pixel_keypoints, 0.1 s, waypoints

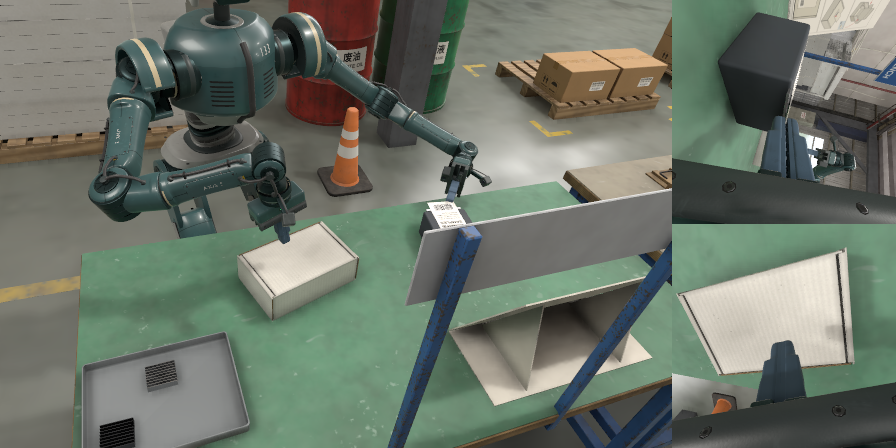R -114 28 1086, 6 68 73, -81 46 -37, 0. L 317 -69 1384, -36 70 -61, 2 -65 -76, 1. Base. Camera 1679, 9 -76 -65

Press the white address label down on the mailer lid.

R439458501452513502442522499 L621420500612459503611464498 B500500500
